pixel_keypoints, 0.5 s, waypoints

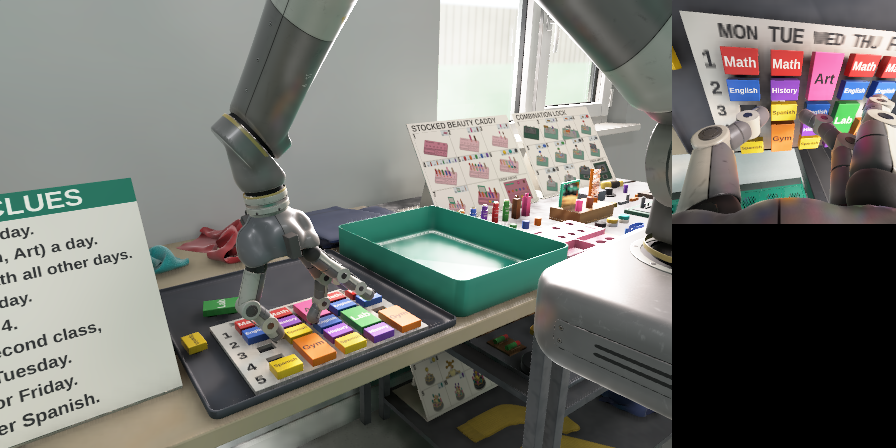R -63 142 702, 17 92 34, 84 -32 45, 40, tips 0 -33 176, 30 112 168, 0 31 178, -30 116 164. Base. Camera 387, -3 -96 -29

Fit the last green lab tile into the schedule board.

R413503548413622534438592564t500498500i500511491m500501500r500507495 B500500500
